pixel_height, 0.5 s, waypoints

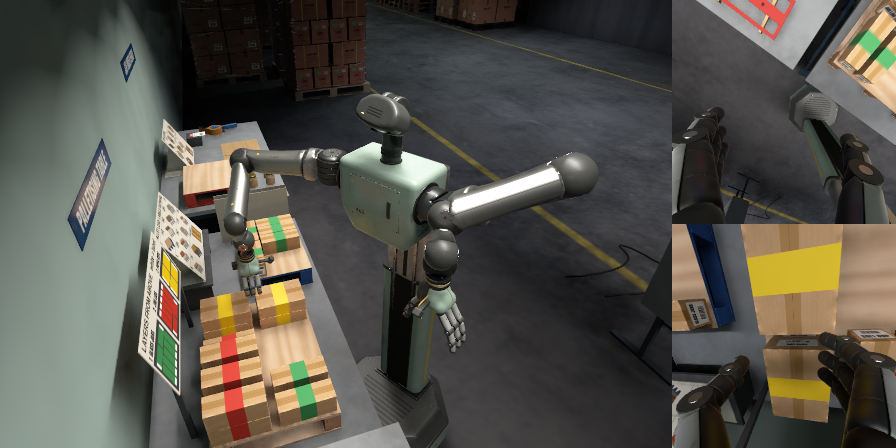R -360 1079 1244, -5 98 17, 28 18 -94, 79, tips 0 -49 145, 23 47 146, 0 47 147, -23 47 146. L 215 813 753, 0 100 0, -72 0 69, 126, tips 0 76 145, 23 -74 147, 0 -74 147, -23 -74 147. Base. Camera 1364, -2 55 84, 100 3 0

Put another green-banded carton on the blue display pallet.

R265314296489500497499t500500500i500500500m500500500r500500501 L431326551500500500500 B500500500
